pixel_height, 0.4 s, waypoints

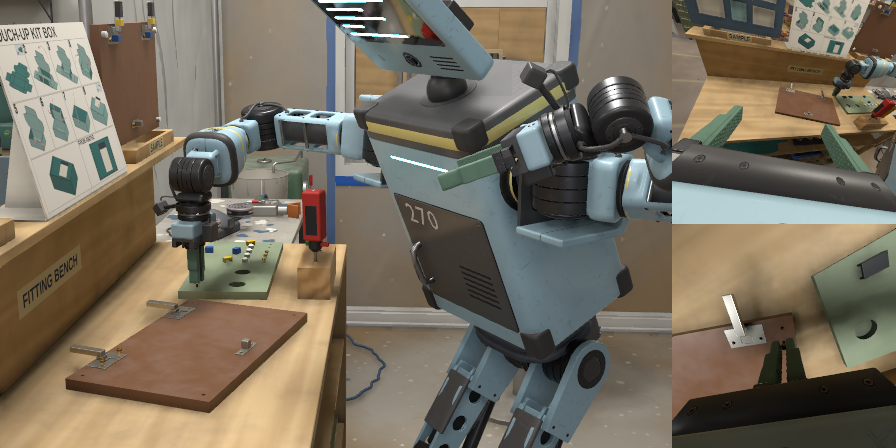R -281 523 1658, 1 100 1, 28 -1 96, 8. L 159 203 1092, -87 39 30, 33 1 94, 110. Base. Camera 600, 0 24 97, 100 0 0

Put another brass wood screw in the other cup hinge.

R177291070500500500492 L458170397500500500500 B500500500
